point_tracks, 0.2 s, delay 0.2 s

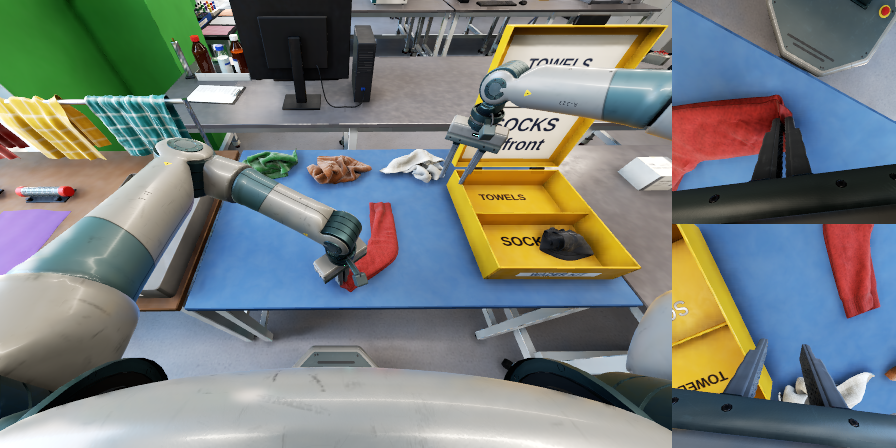R 356 -147 683, 1 58 81, -87 -41 29, 46. L 16 162 661, 3 56 83, -80 51 -31, 5. Base. Head 0 54. Camera 654, 0 -58 -81
0: (470.9, 140.3, 0.585)
1: (462.9, 178.7, 0.673)
2: (440.8, 171.3, 0.693)
10: (340.1, 260.9, 0.562)
11: (337.0, 280.4, 0.657)
12: (343.8, 275.5, 0.665)
base: (0.000, 0.000, 0.000)
head: (0.000, 0.949)

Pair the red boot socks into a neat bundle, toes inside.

0: (471.1, 140.3, 0.585)
1: (463.0, 178.7, 0.673)
2: (440.9, 171.2, 0.693)
10: (352.9, 246.5, 0.549)
11: (342.8, 272.2, 0.635)
12: (348.9, 268.3, 0.645)
